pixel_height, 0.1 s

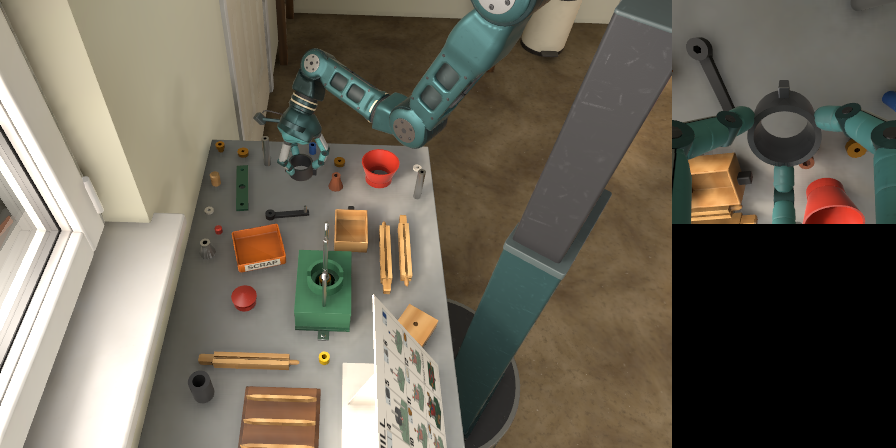R -61 936 953, 0 100 0, 62 0 79, 54, tips 0 -35 152, 31 18 152, -30 17 152. Base. Camera 1042, 2 78 63, 100 -3 0

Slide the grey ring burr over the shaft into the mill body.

R302165135500498500485t500512496i487492495m515492495 B500500500
